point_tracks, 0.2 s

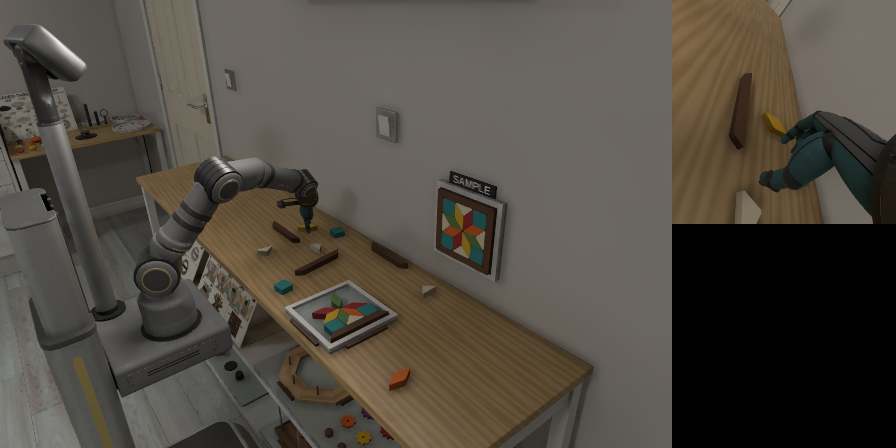R -87 4 1589, 9 89 46, 0 -46 89, 31, tips 13 9 105, 13 69 105, 5 36 63. Base. Camera 764, -5 -90 -44
0: (303.3, 189.8, 1.535)
1: (307.4, 227.9, 1.567)
2: (308.1, 220.6, 1.612)
3: (0.013, 0.009, 0.105)
4: (0.013, 0.069, 0.105)
5: (0.005, 0.036, 0.063)
base: (0.000, 0.000, 0.000)

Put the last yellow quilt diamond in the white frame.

0: (303.0, 182.7, 1.590)
1: (306.2, 219.6, 1.624)
2: (306.5, 212.7, 1.669)
3: (0.013, 0.010, 0.105)
4: (0.013, 0.068, 0.105)
